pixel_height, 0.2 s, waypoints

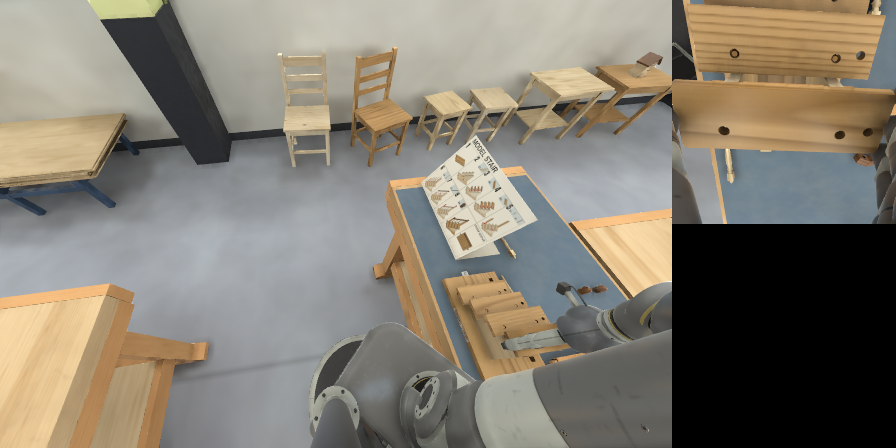R 541 660 71, 2 100 -1, 99 -1 15, 152, tips 0 -99 172, 30 96 175, 0 96 175, -30 96 175. Base. Camera 867, 0 84 54, 100 0 0

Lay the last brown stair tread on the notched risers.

R544338204501500500500t500517507i500489504m500491504r500491504 B501500500
